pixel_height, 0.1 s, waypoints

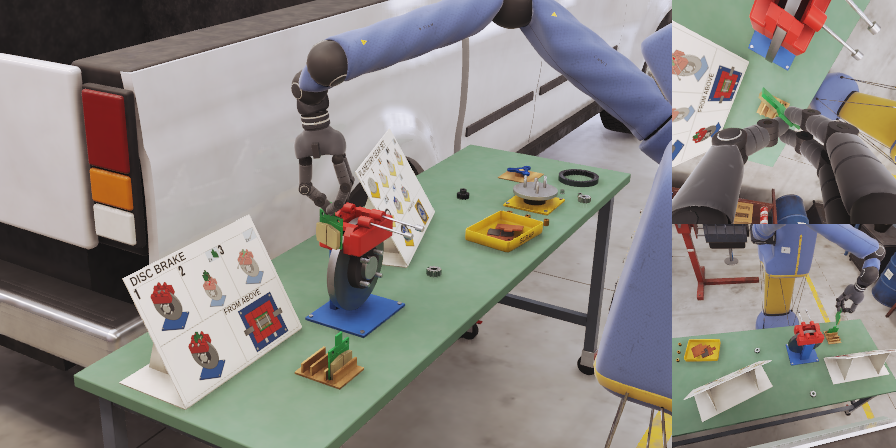R -14 762 1958, 15 99 -3, 97 -16 -16, 0, tips 0 -5 175, 15 10 178, -15 4 175. Base. Camera 1125, 0 38 92, 100 0 0

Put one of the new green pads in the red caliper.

R332194377500537499500t500522487i500475487m500487493 B500500500
